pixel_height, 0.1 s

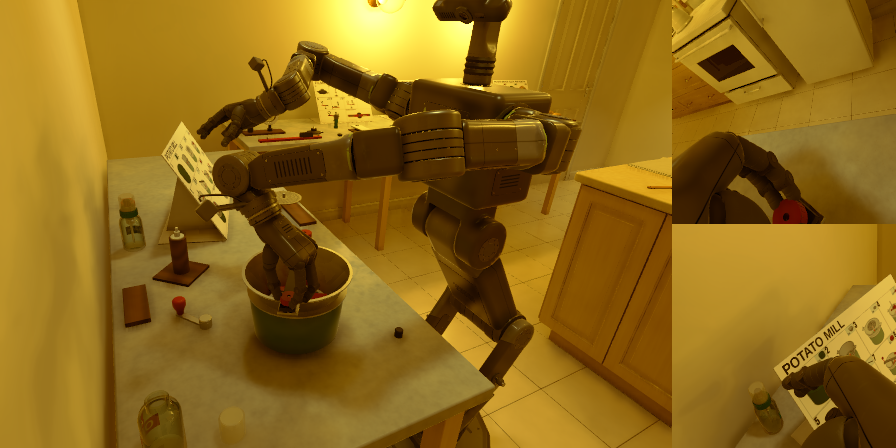R -286 251 995, -57 64 -51, -67 0 75, 96, tips 15 -11 123, 23 104 125, 6 106 125, -10 40 66, -22 39 60. L -61 415 582, 0 100 0, -88 0 48, 19, tips 19 -29 124, 24 -62 125, 5 -64 125, -10 -43 56, -22 -41 51. Base. Camera 584, 2 43 90, 100 -5 0

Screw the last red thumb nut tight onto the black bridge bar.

R210140333505486495479t500517502i501488501m500487500l500500500 L288294169500502500487t500500500i500500500r500501500l500500500 B500500500
